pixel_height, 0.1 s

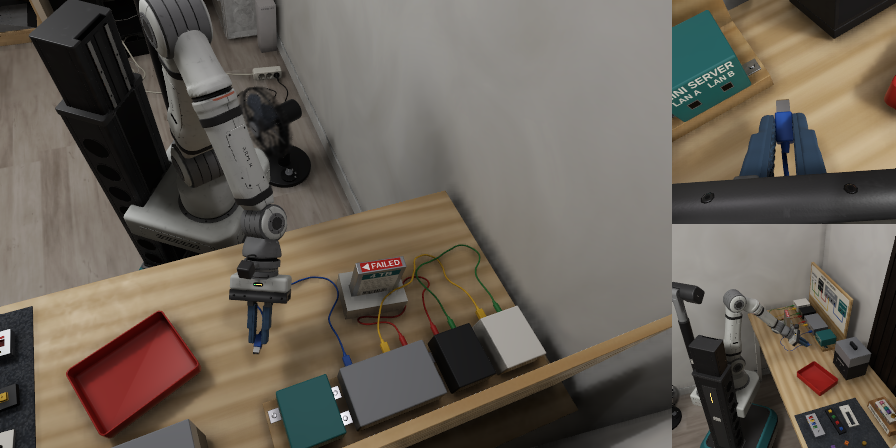R -74 860 291, 0 59 -81, -99 12 9, 14. Base. Camera 940, 7 84 54, 100 -9 0

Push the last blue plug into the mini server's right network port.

R273350071504473506486
